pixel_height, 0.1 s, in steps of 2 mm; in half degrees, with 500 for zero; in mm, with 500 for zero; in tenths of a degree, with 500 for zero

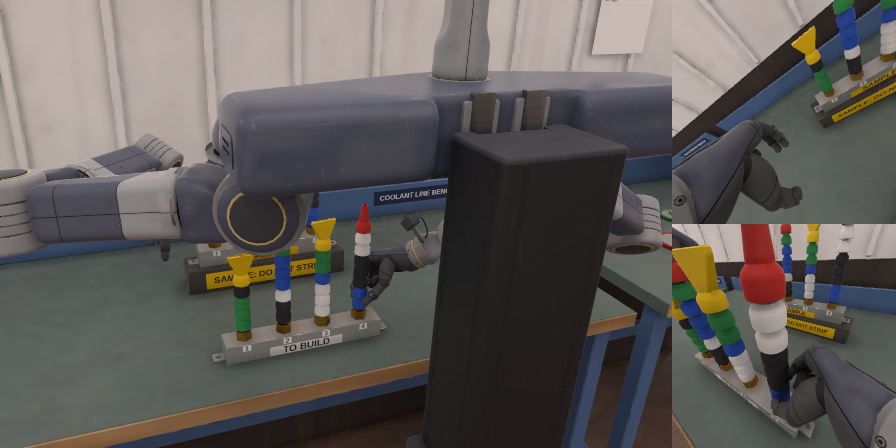R 63 618 1060, -52 77 -37, -58 0 81, 11, tips 15 27 124, 15 61 125, 6 43 72, -10 40 64, -21 39 57. L -328 504 1038, 0 100 0, 48 0 -87, 60, tips 15 -9 124, 24 -85 126, 6 -85 126, -10 -41 65, -21 -39 59. Base. Camera 1555, 1 40 92, 100 -2 0

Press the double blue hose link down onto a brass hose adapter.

R359295467500500500489t503530489i506471487m500500498r500500497l501500498 L159245526500500500501t500500500i500500500m500500500r500500500l500500500 B500500500
